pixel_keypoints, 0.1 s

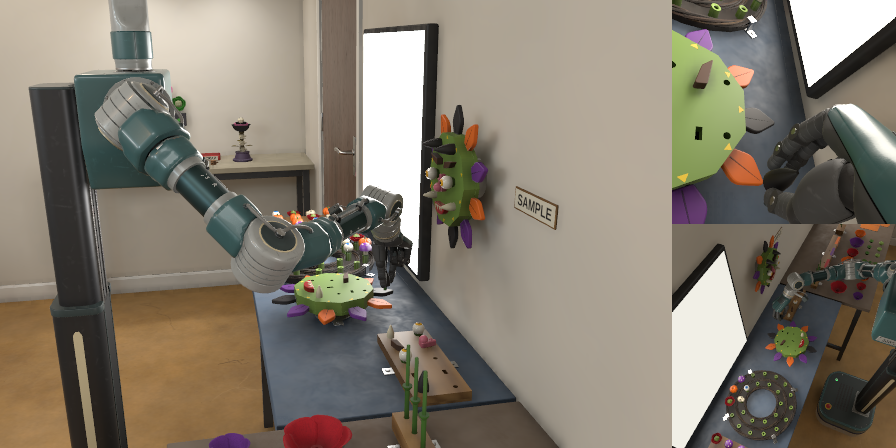R 109 122 1386, 0 96 27, 33 -26 91, 14, tips 15 33 125, 24 62 126, 6 63 125, -10 41 57, -21 40 52. Base. Camera 626, -1 -96 -28

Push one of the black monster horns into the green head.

R535493539533569543536565533t501511497i499494498m500496499r500500500l500500500 B500500500
